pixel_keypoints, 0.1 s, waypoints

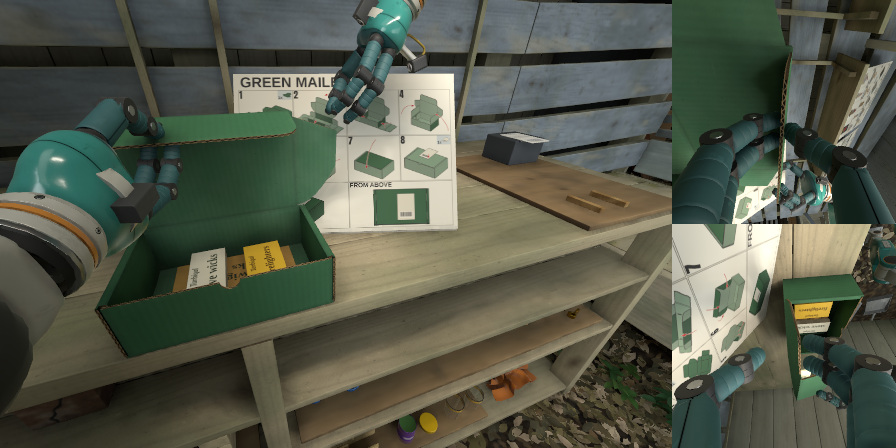R 5 -176 407, -54 81 23, 33 46 -83, 36, tips 0 -27 146, 12 26 147, -12 26 147. L -186 -87 281, -10 -62 78, 5 -79 -62, 0, tips 0 7 145, 12 -9 146, -12 -9 147. Base. Head -20 30. Camera 1059, 0 -87 -50

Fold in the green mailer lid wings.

R548206500496320505510326495t500500500i500500500m500500500 L249473511315358503324394515t500503500i500495500m500496500 B500500500 E501501
